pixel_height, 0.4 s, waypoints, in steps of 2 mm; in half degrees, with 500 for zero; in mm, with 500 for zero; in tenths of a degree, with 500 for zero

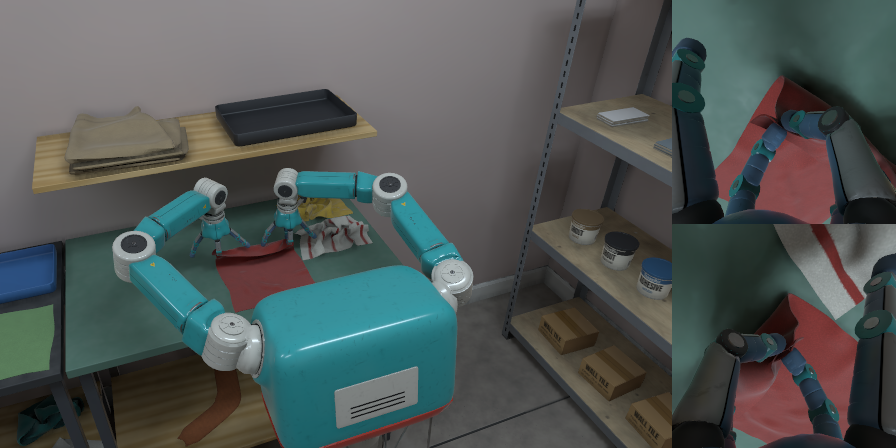R -143 996 1420, -4 99 12, 25 13 -96, 0, tips 0 -8 120, 82 0 120, 0 6 119, -75 0 122. L -341 983 1347, -3 99 13, -26 -14 96, 0, tips 0 7 120, 75 0 122, 0 -6 120, -85 0 118. Base. Camera 1858, 0 55 83, 100 0 0

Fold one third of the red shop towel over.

R291244427483500496499t500511493i503500498m500486491r500500500 L221258431482500496500t500489493i500500500m500516489r500500500 B500500500
